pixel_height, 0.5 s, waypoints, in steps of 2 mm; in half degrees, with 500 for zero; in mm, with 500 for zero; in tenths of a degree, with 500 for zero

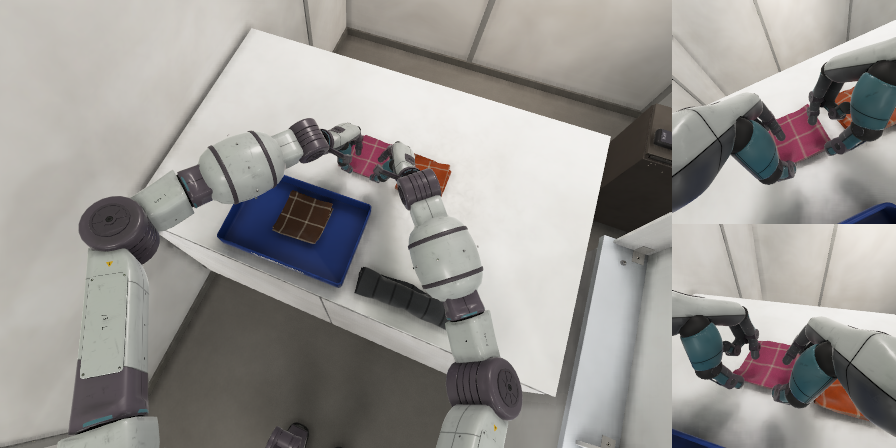R 85 975 549, -47 85 21, 41 0 91, 26, tips 21 26 153, 22 90 155, 9 55 93. L 11 978 581, 20 98 -10, -42 -1 -91, 26, tips 21 -26 153, 22 -90 155, 9 -54 92. Base. Camera 1847, -4 93 36, 100 4 0

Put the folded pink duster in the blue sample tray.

R377173415504501498499t500500500i500499500m500500500 L352165414505500498500t500500500i500500500m500501500 B500500500
